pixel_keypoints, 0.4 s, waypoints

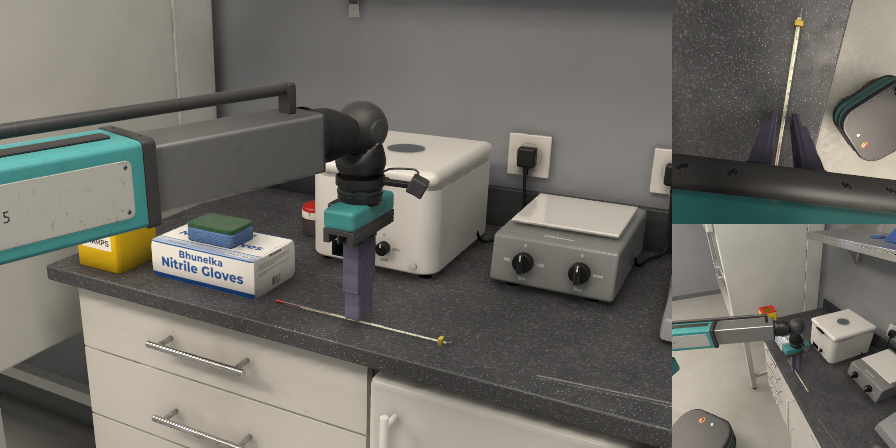R 34 123 1149, 0 95 32, -49 27 -83, 21. Camera 510, 0 -95 -32

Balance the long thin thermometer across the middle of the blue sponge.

R523517502
